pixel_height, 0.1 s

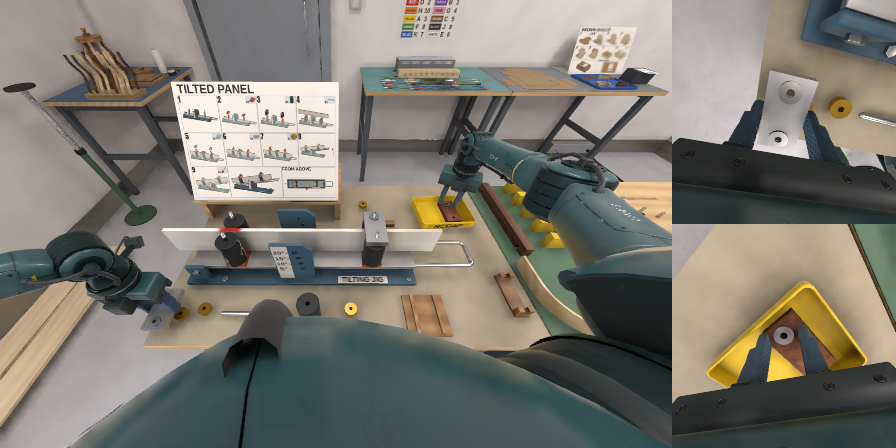R 379 518 557, 0 100 1, 90 0 -44, 33. L -391 499 191, 0 100 1, 100 0 0, 48. Base. Head -15 49. Camera 552, 0 75 66, 100 0 0

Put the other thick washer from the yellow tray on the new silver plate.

R446201029500500500500 L160306053500500500483 B500500500
